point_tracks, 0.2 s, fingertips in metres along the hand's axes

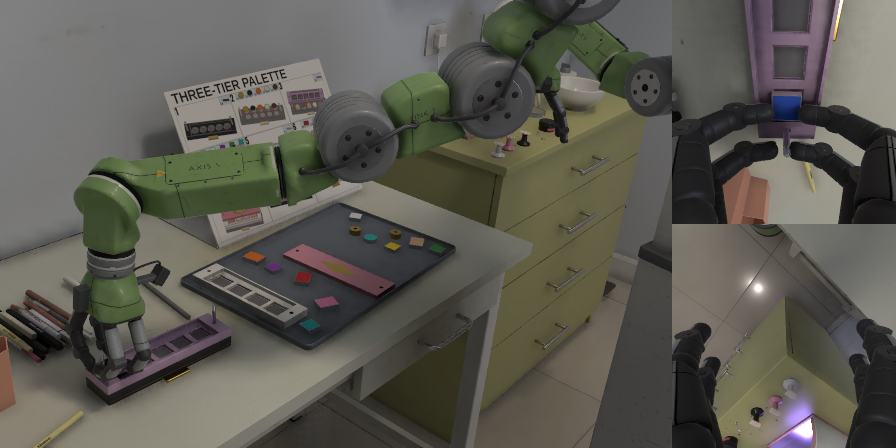R 391 -189 1603, -6 90 44, -100 -5 -4, 126, tips 18 -74 147, 18 74 147, -18 74 147, -18 -74 147. L -310 196 1055, -14 92 35, 72 34 -60, 18, tips 18 18 130, 18 -16 131, -18 -12 129, -18 12 129. Base. Camera 695, 6 -90 -44
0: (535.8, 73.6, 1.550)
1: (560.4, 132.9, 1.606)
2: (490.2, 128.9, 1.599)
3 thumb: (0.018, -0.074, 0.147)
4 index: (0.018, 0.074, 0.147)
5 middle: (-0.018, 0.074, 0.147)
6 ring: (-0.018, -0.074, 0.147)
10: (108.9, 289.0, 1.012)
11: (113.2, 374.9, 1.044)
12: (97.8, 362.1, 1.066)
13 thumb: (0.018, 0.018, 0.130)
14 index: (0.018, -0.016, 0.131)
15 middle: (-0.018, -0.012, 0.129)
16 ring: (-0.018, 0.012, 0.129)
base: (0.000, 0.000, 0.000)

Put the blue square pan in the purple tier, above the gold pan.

0: (536.0, 73.6, 1.550)
1: (560.6, 132.9, 1.606)
2: (490.4, 128.9, 1.599)
10: (109.3, 291.5, 1.013)
11: (110.4, 374.7, 1.049)
12: (100.9, 366.8, 1.063)
13 thumb: (0.018, 0.016, 0.129)
14 index: (0.018, -0.013, 0.129)
15 middle: (-0.018, -0.013, 0.129)
16 ring: (-0.018, 0.013, 0.129)
